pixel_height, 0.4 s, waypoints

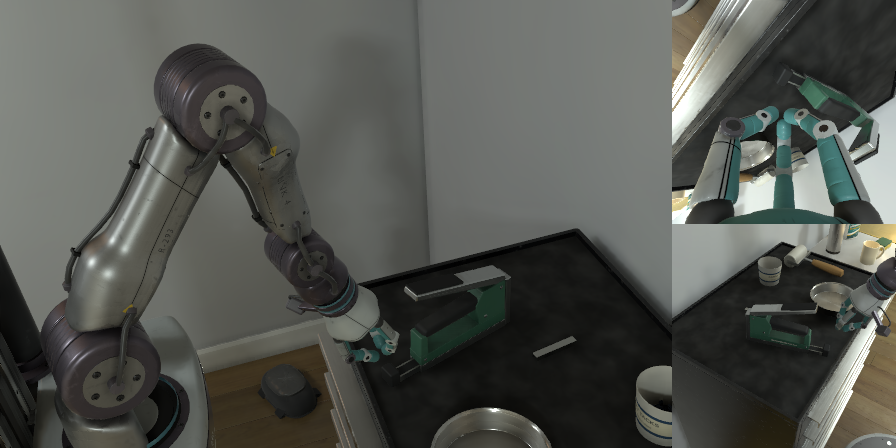R -21 740 756, 35 91 21, 76 -41 50, 5, tips 0 -13 123, 6 4 124, -6 4 123. Camera 837, -6 57 82, 99 11 0

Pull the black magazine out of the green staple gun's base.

R396347060503500500499t500500500i500501500m501500500
